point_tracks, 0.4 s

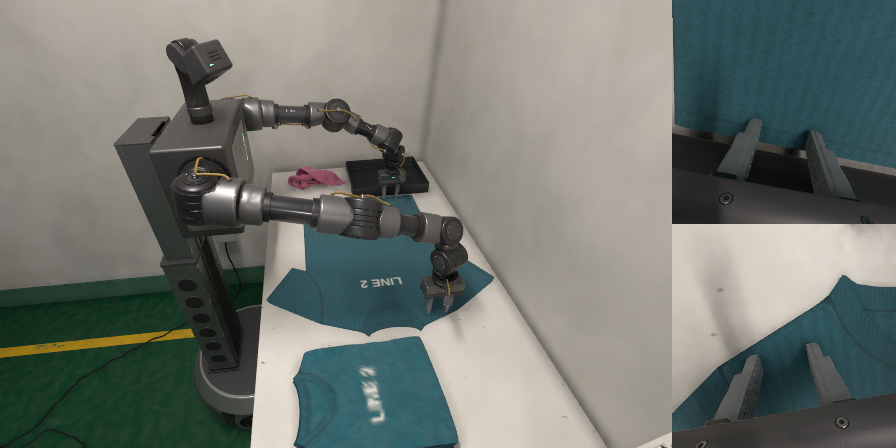R 306 254 1049, 3 79 61, -99 9 -7, 44. L 241 -128 1541, 3 79 61, -99 8 -6, 44. Base. Camera 875, -3 -79 -61
0: (442.5, 279.4, 0.975)
1: (446.2, 305.6, 1.051)
2: (425.7, 307.7, 1.047)
10: (391.1, 170.5, 1.467)
11: (382.0, 194.9, 1.539)
12: (396.2, 193.7, 1.543)
base: (0.000, 0.000, 0.000)

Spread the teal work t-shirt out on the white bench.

0: (442.5, 280.1, 0.976)
1: (446.3, 306.3, 1.052)
2: (425.7, 308.4, 1.047)
10: (391.0, 170.8, 1.468)
11: (382.0, 195.1, 1.540)
12: (396.2, 193.9, 1.544)
